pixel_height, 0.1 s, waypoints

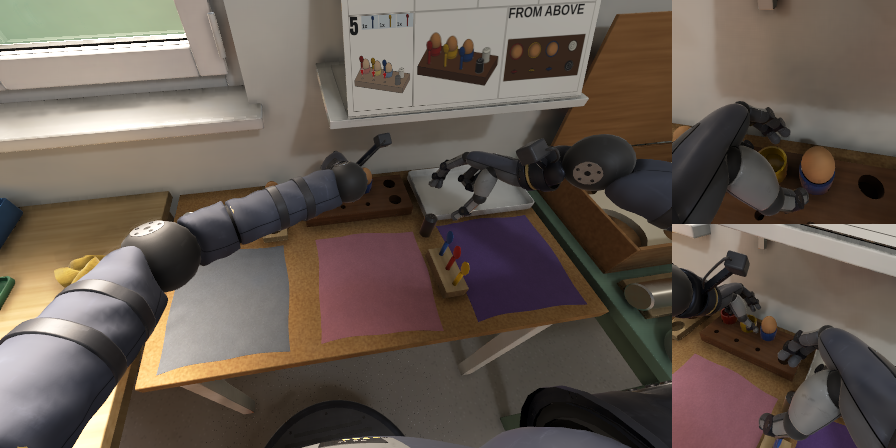R 213 415 389, -47 88 -6, -26 -7 96, 66, tips 15 6 124, 24 87 125, 6 87 125, -10 40 66, -21 39 60. L 39 514 555, 38 82 42, 63 10 -77, 63, tips 15 -8 124, 24 -86 126, 6 -86 125, -10 -40 66, -21 -39 60. Base. Head -10 52. Camera 608, 0 79 62, 100 0 0

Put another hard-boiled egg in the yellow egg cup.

R446196194500501501499t500501500i500500500m500500500r500500499l500500500 L334179096500491500501t500500500i500500500m500500500r500500500l499499499 E500499
